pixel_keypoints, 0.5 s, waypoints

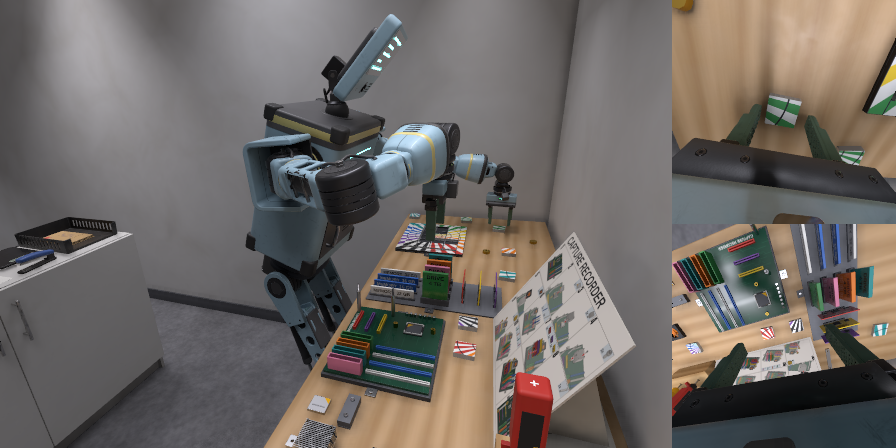R 240 6 906, 5 94 34, 41 -33 85, 110. L 684 -9 1577, 5 94 33, -88 -11 46, 62. Base. Camera 602, -6 -94 -34

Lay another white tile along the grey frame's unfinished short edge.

R600430500 L664456502651496501672499502 B500500500
